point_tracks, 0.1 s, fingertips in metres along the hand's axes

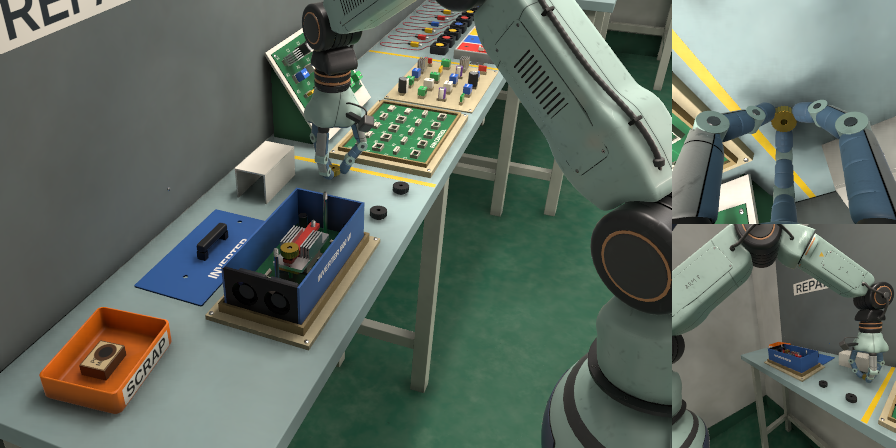R -5 -100 1239, 0 84 54, -99 7 -10, 19, tips 0 -18 146, 16 9 146, -14 9 146. Base. Camera 613, 0 -84 -54
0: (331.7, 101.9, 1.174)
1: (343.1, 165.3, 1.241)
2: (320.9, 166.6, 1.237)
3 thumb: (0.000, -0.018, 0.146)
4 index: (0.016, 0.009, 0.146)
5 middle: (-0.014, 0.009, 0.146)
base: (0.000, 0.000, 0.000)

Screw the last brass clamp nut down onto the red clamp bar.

0: (331.7, 89.4, 1.162)
1: (339.0, 154.3, 1.228)
2: (325.0, 155.1, 1.226)
3 thumb: (0.000, -0.008, 0.142)
4 index: (0.002, 0.002, 0.140)
5 middle: (-0.003, 0.002, 0.139)
